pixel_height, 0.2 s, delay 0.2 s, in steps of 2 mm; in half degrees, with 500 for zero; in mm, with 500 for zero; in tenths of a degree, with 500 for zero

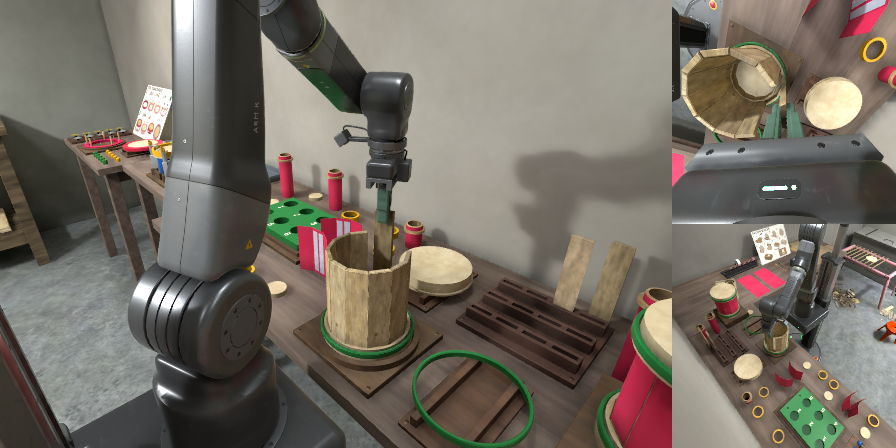R 87 322 689, -1 100 0, 33 0 94, 7. Base. Camera 1401, -1 44 90, 100 2 0

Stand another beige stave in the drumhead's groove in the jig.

R378217537499500499493 B500500500
